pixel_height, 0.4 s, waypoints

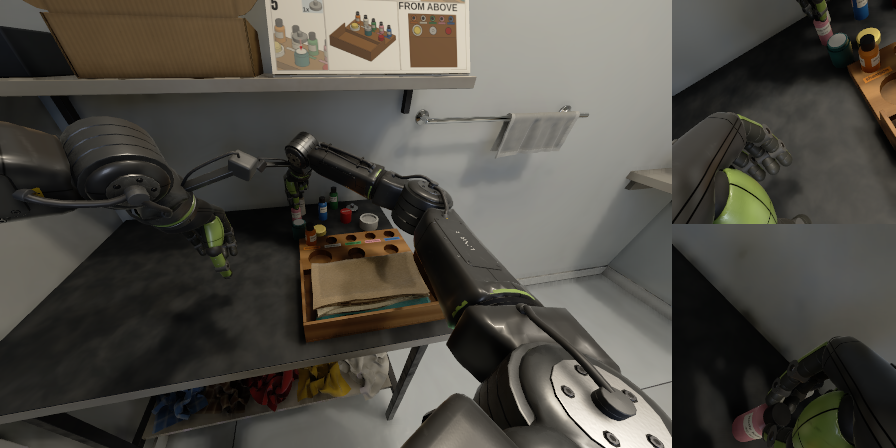R -131 359 617, 0 100 0, -37 0 93, 13, tips 14 30 125, 25 57 126, 6 59 125, -9 40 60, -21 40 54. L -191 281 285, 14 99 -10, 32 -14 -94, 46, tips 15 -16 124, 21 -77 125, 4 -78 125, -13 -78 122, -28 -80 109. Base. Head -33 35. Camera 442, 0 58 81, 100 0 0

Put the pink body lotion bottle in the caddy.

R295197103500501500487t502513496i498492497m500496498r499501497l500501498 L227259160500500500499t500500500i500499499m500500500r500500500l500501500 B500500500 E501500
